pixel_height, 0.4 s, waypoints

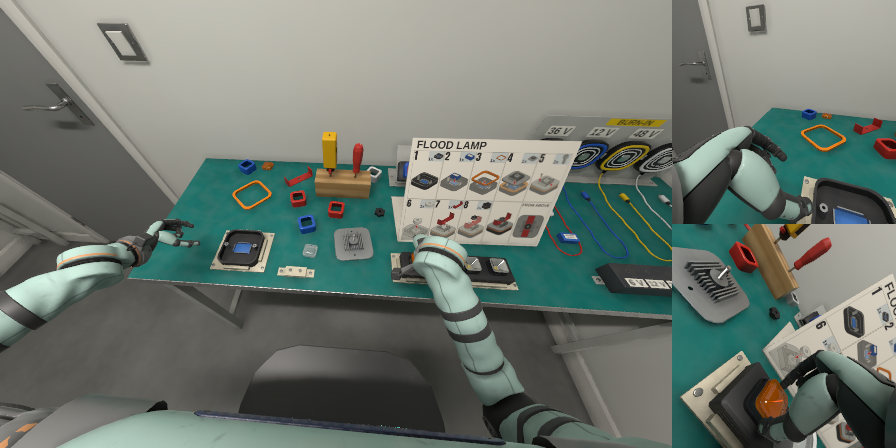R 220 533 280, 25 97 -1, 7 -1 100, 27, tips 12 11 104, 12 64 105, 5 38 53. L -374 479 323, 58 72 38, 55 0 -83, 33, tips 13 -8 104, 13 -71 105, 5 -36 63. Base. Camera 597, 0 80 59, 100 1 0

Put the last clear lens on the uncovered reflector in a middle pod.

R428254091500500500507t501496500i500506500m500499507 L191233118500500500499t500500500i500499500m500500500 B500500499
